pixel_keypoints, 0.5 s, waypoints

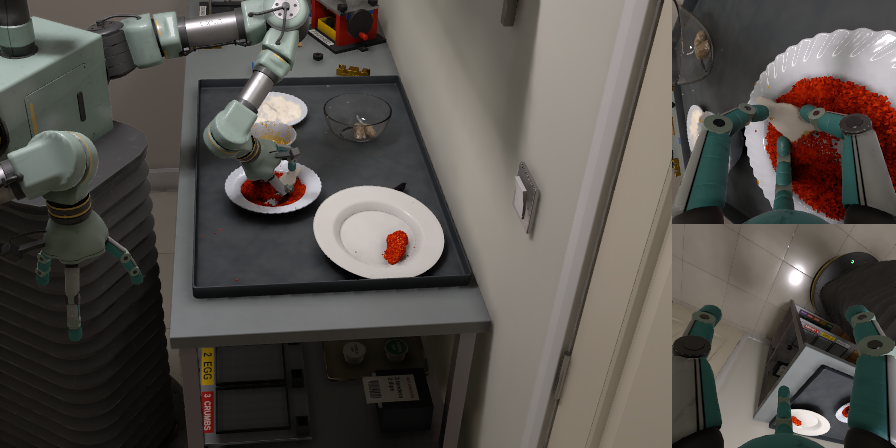R -377 106 1331, -3 81 59, -6 -59 81, 142, tips 0 -82 147, 71 41 147, -71 41 147. L -116 -102 1963, 42 32 85, 38 79 -49, 41, tips 0 29 146, 24 -14 147, -25 -15 147. Base. Camera 1108, 3 -81 -59

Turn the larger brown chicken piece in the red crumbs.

R240508500240658500259553500t500499500 L420402501450442504444423498t500488500i486508499m513508498 B500500500
